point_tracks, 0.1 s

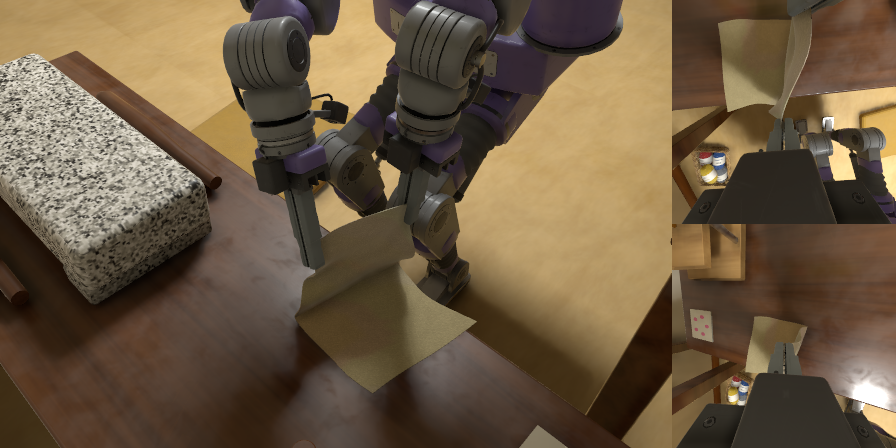R -28 39 723, 18 89 41, -66 -20 72, 2. L 91 -16 773, -5 67 74, -71 -55 45, 2. Camera 657, 0 -70 -71
0: (290.4, 161.0, 0.674)
1: (317.2, 257.8, 0.715)
2: (305.5, 253.3, 0.731)
10: (421.1, 137.2, 0.684)
11: (400.1, 205.9, 0.778)
12: (413.3, 215.1, 0.768)

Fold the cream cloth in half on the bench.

0: (316.0, 183.5, 0.653)
1: (334.0, 278.8, 0.705)
2: (322.4, 272.8, 0.718)
10: (448.6, 162.8, 0.669)
11: (416.8, 223.3, 0.767)
12: (429.2, 233.5, 0.759)
